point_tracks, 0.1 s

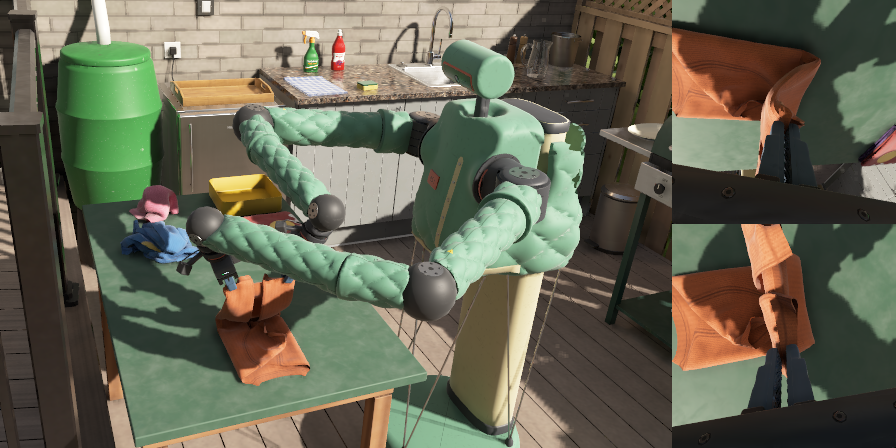R -119 129 1729, -47 75 47, -38 -65 66, 7. L -253 144 1673, 15 66 73, -38 -65 66, 3. Base. Camera 1856, 7 -90 -44
0: (308.8, 239.4, 1.673)
1: (288.8, 279.0, 1.719)
2: (285.1, 271.3, 1.738)
10: (216.3, 251.3, 1.585)
11: (228.5, 279.7, 1.681)
12: (231.2, 286.4, 1.666)
base: (0.000, 0.000, 0.000)

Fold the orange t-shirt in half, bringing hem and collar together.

0: (314.0, 250.7, 1.647)
1: (293.4, 290.1, 1.695)
2: (289.6, 281.8, 1.713)
10: (220.2, 264.2, 1.560)
11: (232.3, 291.4, 1.657)
12: (234.8, 297.9, 1.644)
